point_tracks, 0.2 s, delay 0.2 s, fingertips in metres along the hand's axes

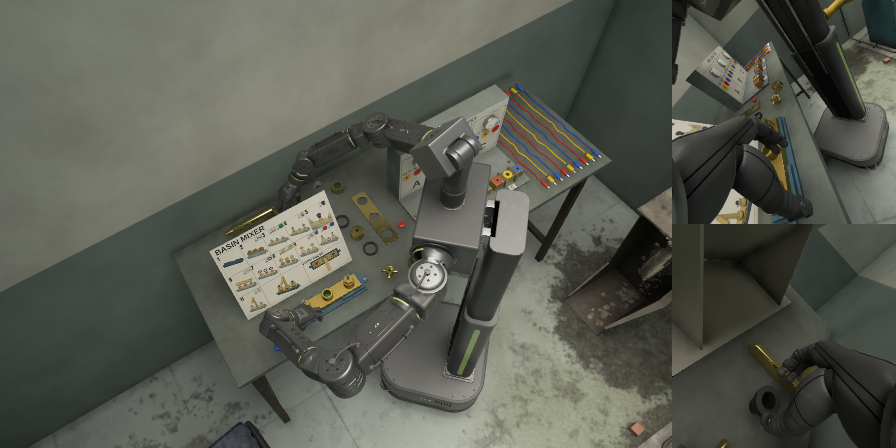R -165 -65 1971, 8 52 85, -80 54 -25, 45, tips 13 11 104, 20 68 105, 5 68 105, -8 34 55, -18 33 50. L -81 315 1635, 7 53 85, -72 61 -32, 63, tips 13 -1 105, 20 -77 105, 5 -77 105, -8 -34 55, -18 -33 50. Base. Camera 1692, -8 -52 -85
0: (285.6, 187.2, 1.869)
1: (297.9, 201.1, 1.980)
2: (283.7, 210.3, 1.963)
3 thumb: (0.013, 0.011, 0.104)
4 index: (0.020, 0.068, 0.105)
5 middle: (0.005, 0.068, 0.105)
6 ring: (-0.008, 0.034, 0.055)
7 little: (-0.018, 0.033, 0.050)
10: (304.2, 309.8, 1.533)
11: (299.1, 333.8, 1.622)
12: (318.8, 315.8, 1.648)
13 thumb: (0.013, -0.001, 0.105)
14 index: (0.020, -0.077, 0.105)
15 middle: (0.005, -0.077, 0.105)
16 ring: (-0.008, -0.034, 0.055)
17 little: (-0.018, -0.033, 0.050)
base: (0.000, 0.000, 0.000)

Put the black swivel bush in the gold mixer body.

0: (286.8, 190.5, 1.890)
1: (298.8, 204.3, 2.000)
2: (284.6, 213.3, 1.984)
5 middle: (0.005, 0.069, 0.105)
6 ring: (-0.008, 0.034, 0.056)
7 little: (-0.017, 0.032, 0.050)
10: (304.4, 309.4, 1.534)
11: (299.2, 333.5, 1.622)
12: (318.9, 315.4, 1.648)
13 thumb: (0.013, -0.002, 0.105)
14 index: (0.020, -0.076, 0.105)
